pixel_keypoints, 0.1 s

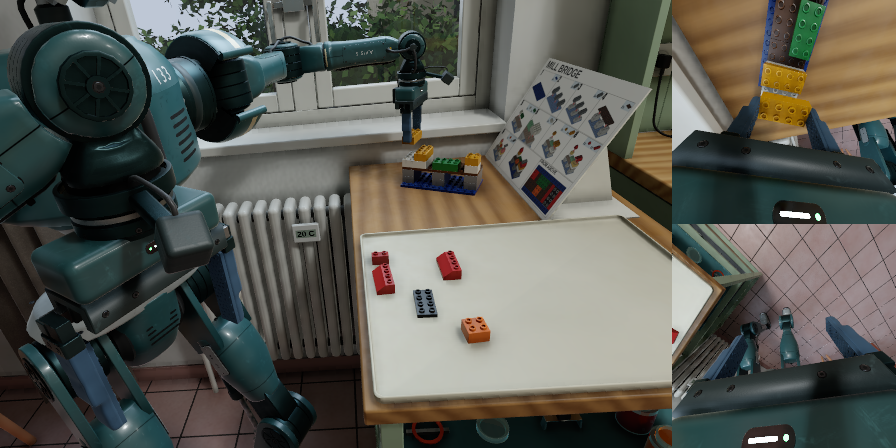R -126 102 342, 9 88 47, -53 44 -73, 110. L 194 -231 1097, 9 88 46, -46 45 -76, 62. Base. Camera 1315, -9 -88 -47

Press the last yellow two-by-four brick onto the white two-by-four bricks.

R294491499 L574297511569375515579362507 B500500500
